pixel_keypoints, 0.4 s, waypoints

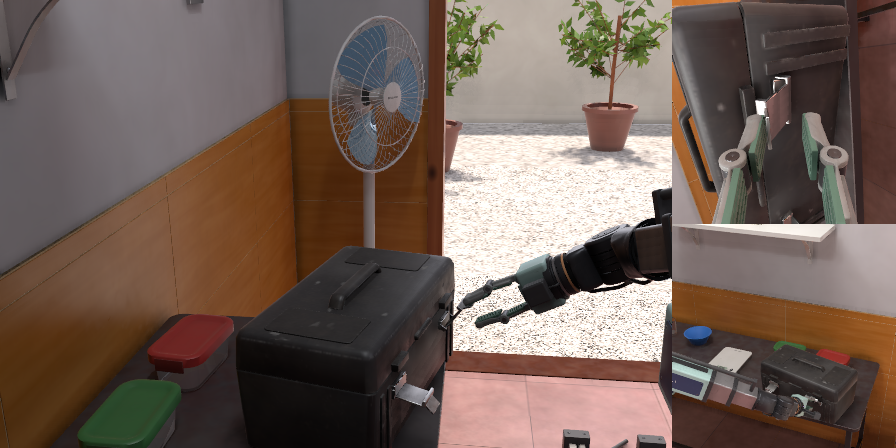R 228 135 1233, -78 40 48, 48 87 6, 29. Base. Camera 625, -3 -95 -30

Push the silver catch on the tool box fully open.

R722648510644648506652685509 B500500500
